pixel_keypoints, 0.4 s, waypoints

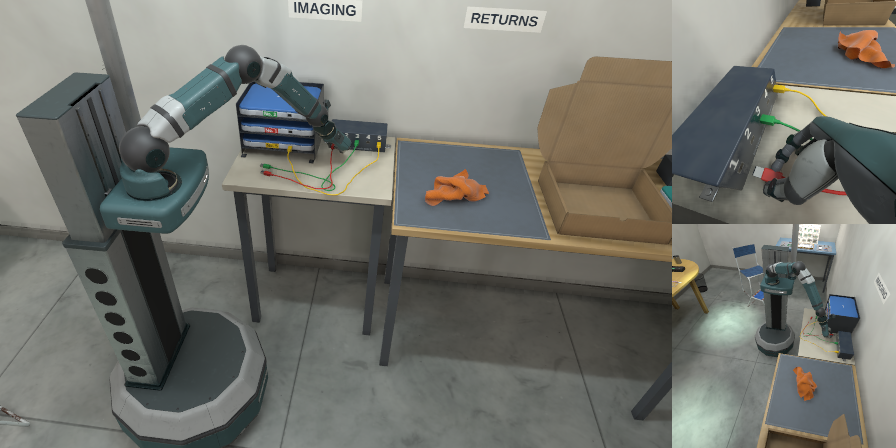R 2 -286 1762, -20 16 97, 88 47 11, 6, tips 15 21 125, 21 44 118, 5 40 64. Base. Camera 1740, 2 -77 -64

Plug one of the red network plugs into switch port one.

R506367505499382505502385505t504521496i497487491m500501500 B500500500
